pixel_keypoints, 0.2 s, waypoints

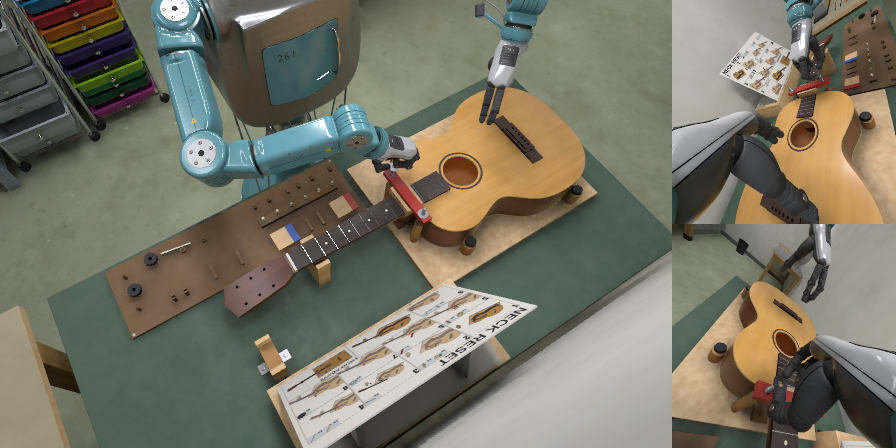R 132 -124 1089, 1 44 90, 98 -18 8, 9, tips 18 30 107, 18 63 108, 7 44 65. L 349 -287 1107, 0 45 90, 23 -87 43, 96, tips 15 12 123, 21 -106 124, 4 -106 125. Base. Camera 1089, 0 -45 -89

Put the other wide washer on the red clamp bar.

R563372506552421506561419505t500502499i501496498m500500500 L666254500 B500500500
